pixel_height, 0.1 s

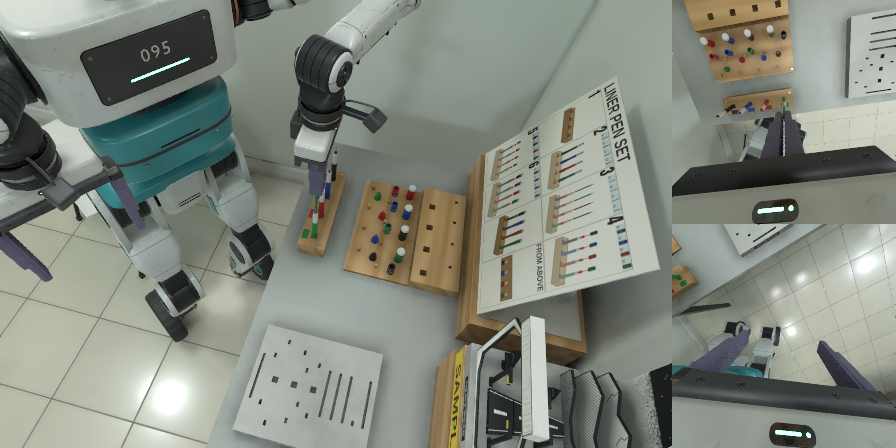R -318 555 319, 0 100 0, -75 0 -66, 128. L 10 609 490, 0 100 0, -24 0 -97, 4. Base. Camera 817, 6 83 56, 100 -7 0

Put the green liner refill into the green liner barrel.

R091243261 L316194181500500500496 B500500500
